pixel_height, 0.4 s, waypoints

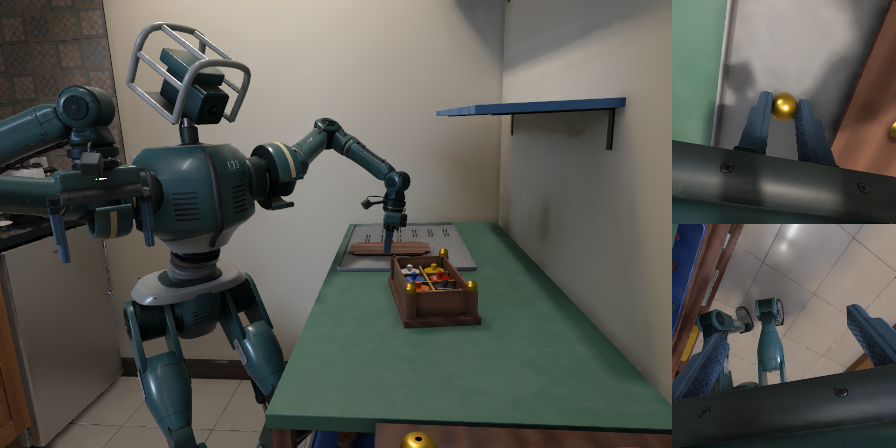R -362 173 691, 0 100 0, -80 0 -60, 110. L 138 389 1362, -17 99 3, 10 -1 99, 23. Base. Camera 443, -1 22 98, 100 5 0

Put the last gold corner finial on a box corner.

R108245270 L394243097500491500477 B500500500
